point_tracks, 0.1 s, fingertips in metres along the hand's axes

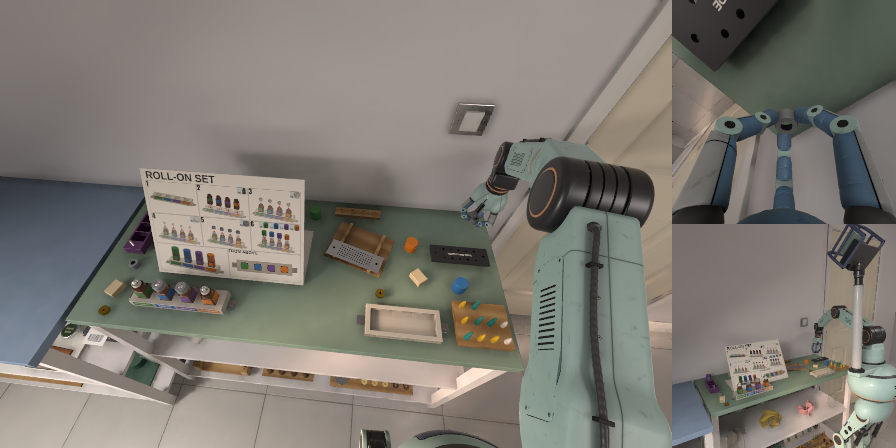R 431 -16 910, 3 54 84, -26 -81 53, 22, tips 0 -16 147, 18 11 146, -16 10 146. Base. Camera 1562, 0 -62 -78
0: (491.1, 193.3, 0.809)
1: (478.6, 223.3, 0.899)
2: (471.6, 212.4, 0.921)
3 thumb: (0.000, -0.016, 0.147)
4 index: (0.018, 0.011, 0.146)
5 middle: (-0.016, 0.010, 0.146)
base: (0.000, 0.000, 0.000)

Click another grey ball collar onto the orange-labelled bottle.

0: (491.2, 193.3, 0.809)
1: (477.4, 221.3, 0.903)
2: (472.9, 214.3, 0.917)
3 thumb: (0.000, -0.009, 0.144)
4 index: (0.011, 0.006, 0.143)
5 middle: (-0.008, 0.005, 0.143)
base: (0.000, 0.001, 0.000)
